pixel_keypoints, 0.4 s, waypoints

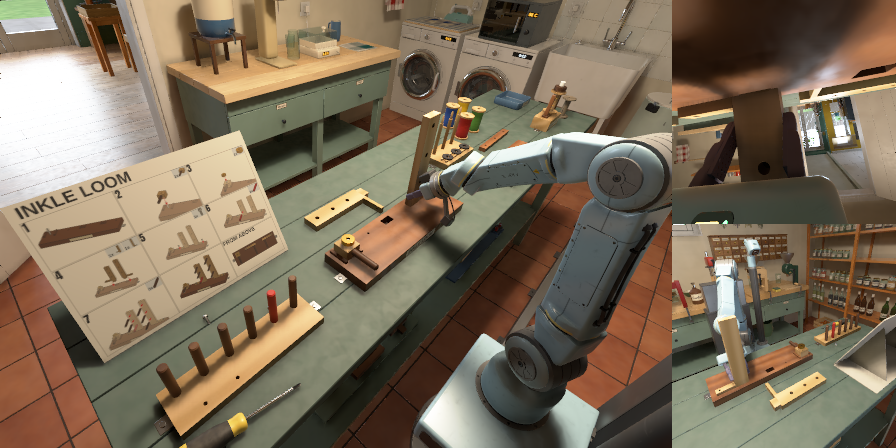R 210 -79 934, -55 19 81, -69 45 -57, 49. Camera 601, 5 -76 -65

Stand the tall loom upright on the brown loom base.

R610438499583448503566465495
